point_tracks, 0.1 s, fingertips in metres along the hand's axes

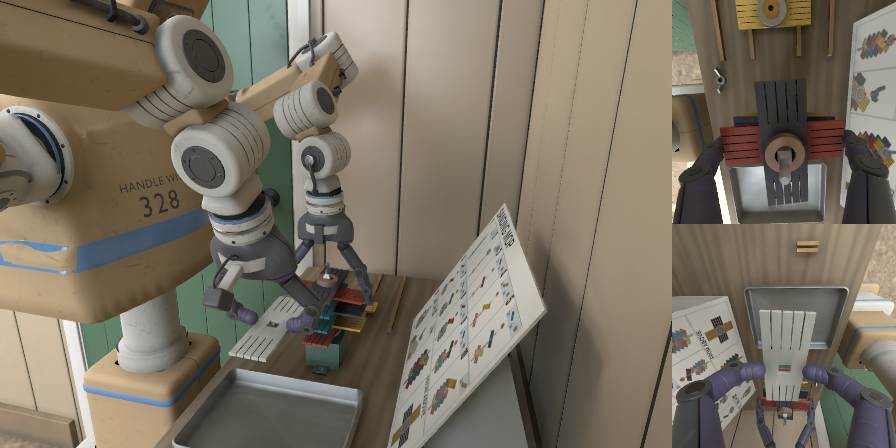R -74 123 531, 11 80 59, -95 -9 29, 37, tips 0 -27 130, 0 27 130. L -16 117 761, 1 94 34, 96 8 -26, 125, tips 0 72 146, 0 -70 147. Base. Camera 465, 0 -96 -29
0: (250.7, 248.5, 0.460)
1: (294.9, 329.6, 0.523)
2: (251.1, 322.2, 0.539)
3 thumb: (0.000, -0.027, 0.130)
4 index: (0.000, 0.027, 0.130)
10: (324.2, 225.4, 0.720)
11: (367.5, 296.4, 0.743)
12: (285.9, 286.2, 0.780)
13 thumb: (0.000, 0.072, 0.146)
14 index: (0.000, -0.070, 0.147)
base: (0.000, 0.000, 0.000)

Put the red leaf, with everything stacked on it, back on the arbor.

0: (250.7, 248.2, 0.461)
1: (289.0, 328.4, 0.525)
2: (256.6, 322.9, 0.537)
3 thumb: (0.000, -0.023, 0.128)
4 index: (0.000, 0.021, 0.128)
10: (324.2, 225.5, 0.721)
11: (363.1, 296.0, 0.745)
12: (289.8, 286.9, 0.779)
13 thumb: (0.000, 0.063, 0.149)
14 index: (0.000, -0.056, 0.150)
